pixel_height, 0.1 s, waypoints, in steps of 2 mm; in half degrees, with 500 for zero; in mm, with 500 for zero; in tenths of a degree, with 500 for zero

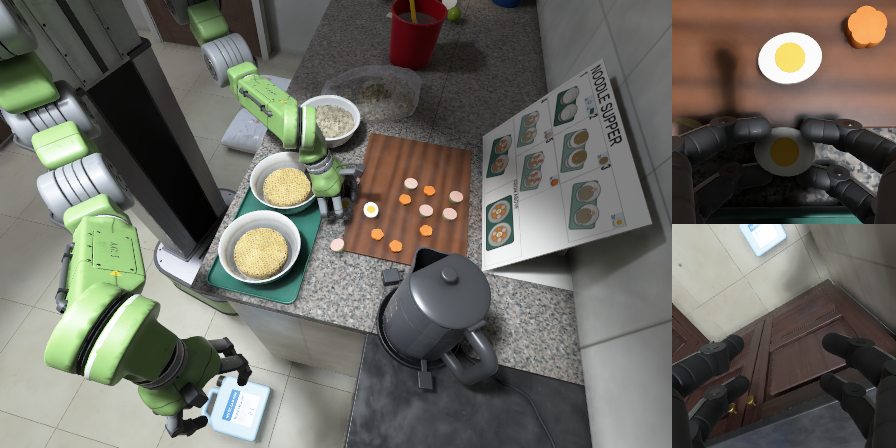R -179 574 47, 13 99 -12, 68 0 73, 59, tips 18 -38 147, 18 37 147, -18 37 147, -18 -37 147. L 32 681 458, 38 92 -9, -27 1 -96, 19, tips 18 18 131, 18 -17 131, -18 -15 130, -18 17 130. Base. Camera 1488, 1 86 52, 100 -1 0

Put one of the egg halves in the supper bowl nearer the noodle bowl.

R214390457500500500501t500500500i500500500m500500500r500500500 L345205405500500500484t500499499i500504499m500505498r500495498 B500500500
